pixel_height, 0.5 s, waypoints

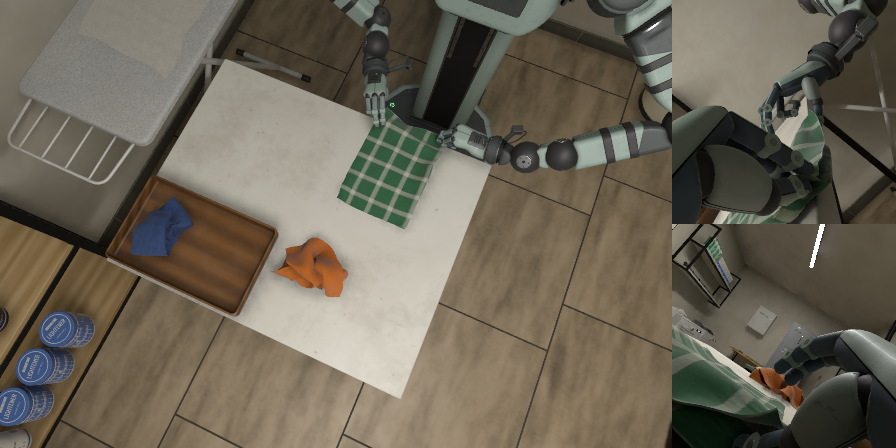R 108 1042 555, 11 58 -81, -20 -78 -59, 55, tips 14 6 105, 20 73 105, 5 73 105, -8 33 55. L 260 1041 503, -52 82 24, 74 58 -34, 0, tips 12 -33 105, 22 -39 105, 4 -42 106, -8 -36 47. Base. Camera 1065, -1 96 27, 100 1 0

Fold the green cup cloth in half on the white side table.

R380120023500500501485t494504500i500500500m500500500r500500500 L441137027500500500522t501512499i499482501m501485499r500502508 B500500500
